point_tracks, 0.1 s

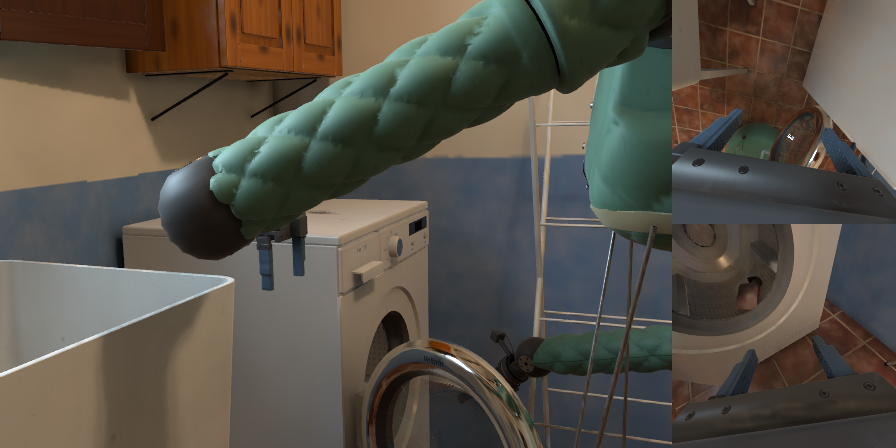R 327 398 1731, -52 52 68, 72 -17 67, 77. L -96 96 1342, 3 99 15, 41 -15 90, 110. Camera 1091, -3 -99 -15
0: (507.1, 371.5, 1.649)
1: (460.6, 397.3, 1.699)
2: (484.8, 384.3, 1.763)
10: (280.3, 210.6, 1.324)
11: (299.0, 268.2, 1.400)
12: (265.5, 283.1, 1.283)

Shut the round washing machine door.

0: (525.1, 367.8, 1.631)
1: (479.6, 395.2, 1.686)
2: (505.2, 381.9, 1.746)
10: (280.5, 210.6, 1.324)
11: (299.1, 268.1, 1.401)
12: (265.6, 283.1, 1.283)
